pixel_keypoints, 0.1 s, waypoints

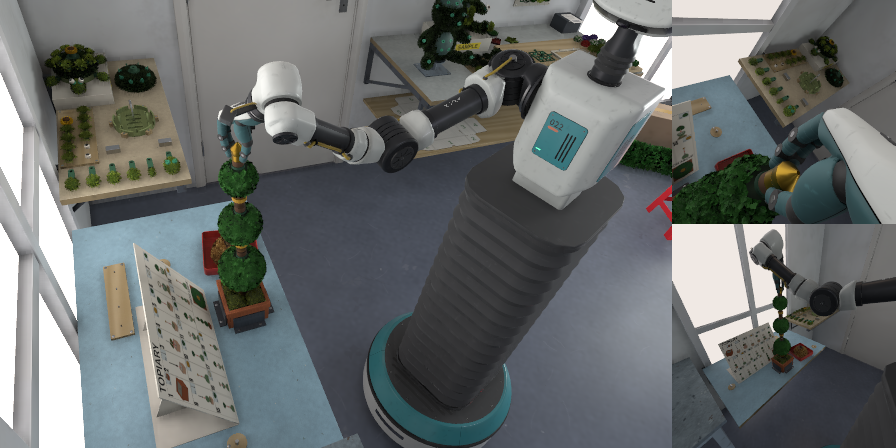R -208 -149 997, -11 70 71, -75 -53 40, 17, tips 14 29 124, 23 59 126, 6 62 125, -10 43 56, -22 42 51. Base. Camera 1197, 11 -69 -71

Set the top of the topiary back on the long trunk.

R398318500403398502399388500t504524492i498486495m500490495r500500500l501499501 B499501501
